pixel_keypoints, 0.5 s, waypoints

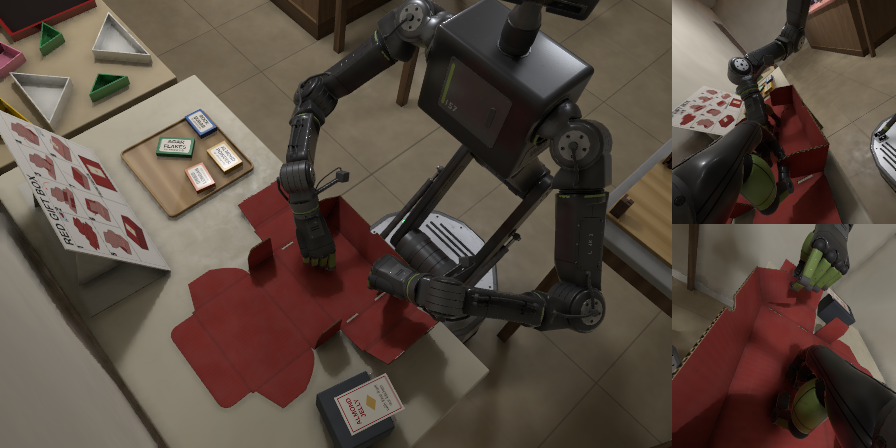R -35 80 1327, -5 54 84, 43 77 -47, 9, tips 17 30 103, 18 65 104, 6 44 70, -10 41 62, -21 39 56. L 105 128 1226, -18 41 90, 67 72 -19, 0, tips 17 -36 106, 19 -50 108, 7 -45 63, -10 -43 56, -22 -41 51. Base. Camera 1171, 5 -52 -85

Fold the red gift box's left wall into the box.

R485514513481543514487561512t500498503i499501503m500500500r500500500l500500500 L564552489552585491545575491t500504501i499497501m500501501r500501500l501501501 B500500500
